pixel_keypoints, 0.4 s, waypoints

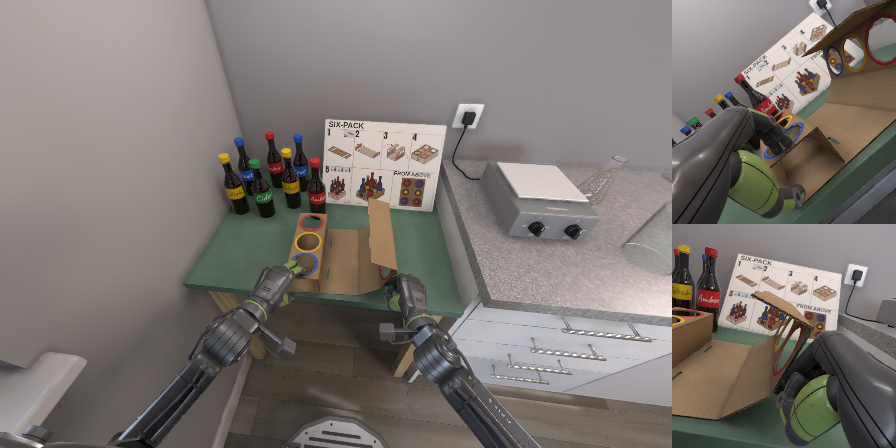R 130 162 654, -37 9 92, 29 -94 20, 0, tips 21 44 80, 17 48 125, 6 43 75, -10 40 66, -22 39 60. L -105 155 638, 21 21 96, -31 94 -14, 44, tips 15 -17 124, 24 -77 125, 6 -76 125, -10 -40 66, -21 -39 60. Base. Head 6 45. Camera 626, 0 -71 -71

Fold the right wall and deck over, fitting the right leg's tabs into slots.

R564586475537586481537574479t501500500i500500500m500500501r500500500l500500500 L439592514454607510463576511t499499501i500503500m500504501l500500500 B500500500
